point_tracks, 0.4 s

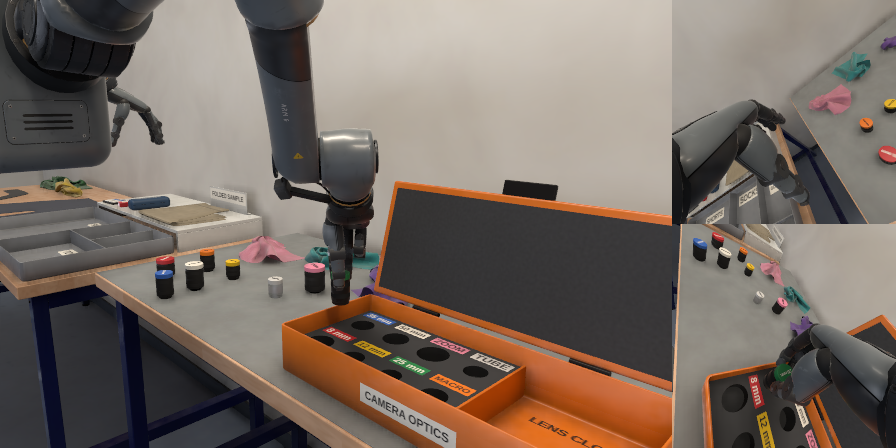R 6 80 836, 0 98 22, 4 -22 97, 22, tips 17 25 124, 25 64 125, 6 64 124, -13 42 56. L -503 -211 1352, 0 98 22, -74 15 -66, 96, tips 17 13 122, 29 -106 123, 6 -107 125, -18 -107 121. Camera 397, 0 -98 -21
0: (338.3, 198.5, 0.810)
1: (338.1, 278.8, 0.815)
2: (339.1, 270.2, 0.857)
3: (0.017, 0.025, 0.124)
4: (0.025, 0.064, 0.125)
5: (0.006, 0.064, 0.124)
6: (-0.013, 0.042, 0.056)
10: (131.4, 90.3, 1.325)
11: (112.3, 140.5, 1.313)
12: (157.5, 138.3, 1.390)
13: (0.017, 0.013, 0.122)
14: (0.029, -0.106, 0.123)
15: (0.006, -0.107, 0.125)
16: (-0.018, -0.107, 0.121)

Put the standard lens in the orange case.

0: (352.0, 204.1, 0.771)
1: (352.0, 286.7, 0.783)
2: (352.4, 280.8, 0.810)
3: (0.019, 0.039, 0.121)
4: (0.024, 0.058, 0.123)
5: (0.006, 0.059, 0.122)
10: (131.5, 90.4, 1.326)
11: (112.4, 140.5, 1.314)
12: (157.6, 138.3, 1.390)
